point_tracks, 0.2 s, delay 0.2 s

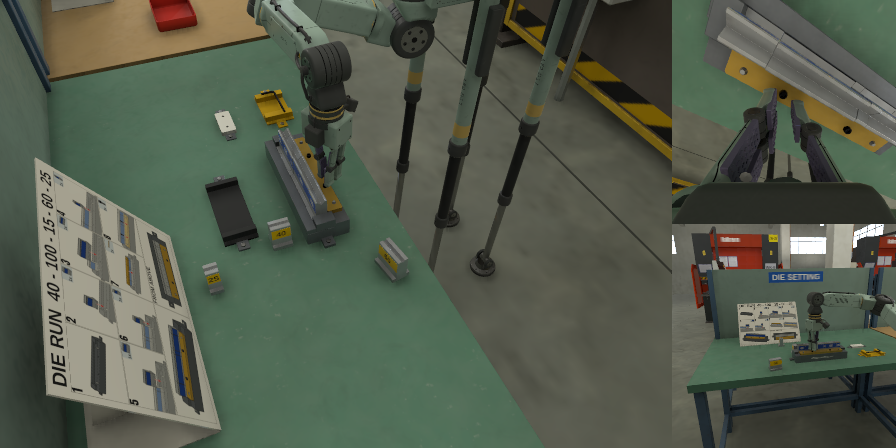R -17 -106 1083, 0 66 75, -79 -46 41, 15. Base. Camera 824, 0 -66 -75
0: (325.9, 123.7, 0.993)
1: (333.4, 174.6, 1.076)
2: (319.9, 167.4, 1.090)
base: (0.000, 0.000, 0.000)

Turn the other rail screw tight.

0: (317.7, 98.3, 1.019)
1: (326.8, 148.7, 1.105)
2: (311.5, 144.3, 1.114)
